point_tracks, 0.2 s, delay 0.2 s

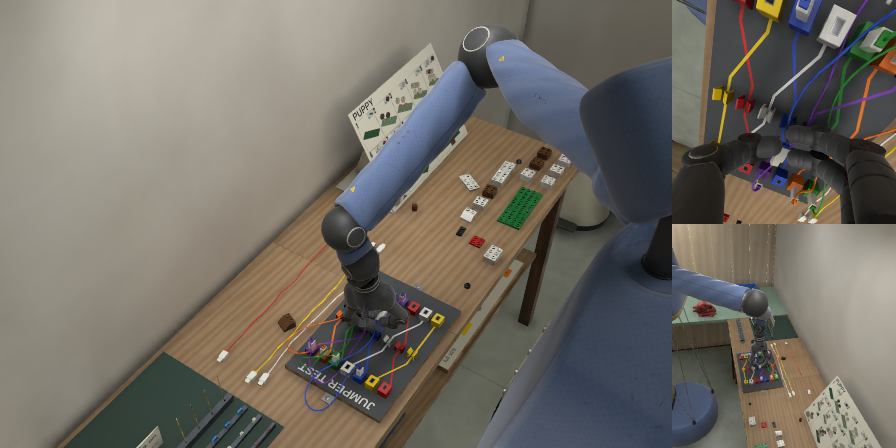R 96 225 1777, 18 57 80, -95 -10 28, 4, tips 0 -13 159, 15 12 160, -15 15 161. Base. Camera 1445, -1 -72 -69
0: (369.6, 296.0, 1.681)
1: (382.3, 322.8, 1.774)
2: (372.0, 321.3, 1.781)
3: (0.000, -0.013, 0.159)
4: (0.015, 0.012, 0.160)
5: (-0.015, 0.015, 0.161)
base: (0.000, 0.000, 0.000)

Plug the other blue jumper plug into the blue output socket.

0: (376.5, 285.2, 1.703)
1: (387.8, 312.1, 1.797)
2: (379.4, 310.9, 1.803)
3: (0.000, -0.011, 0.158)
4: (0.015, 0.011, 0.160)
5: (-0.015, 0.011, 0.159)
